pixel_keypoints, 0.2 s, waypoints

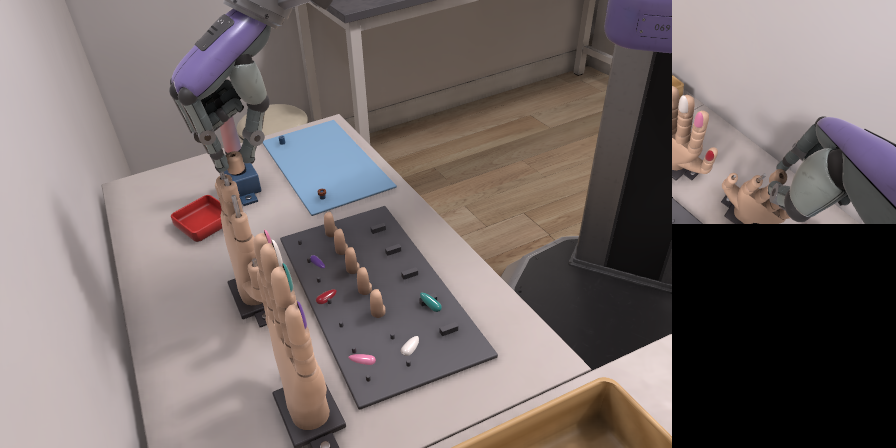R -103 -69 590, 14 82 55, -90 34 -28, 0, tips 15 34 122, 16 61 122, 7 32 71, -8 28 65, -16 31 57. Base. Camera 1312, -11 -78 -61

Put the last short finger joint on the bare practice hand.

R359231485400405486382415487t502516494i502485496m500500500r500500499l501500500 B500500500
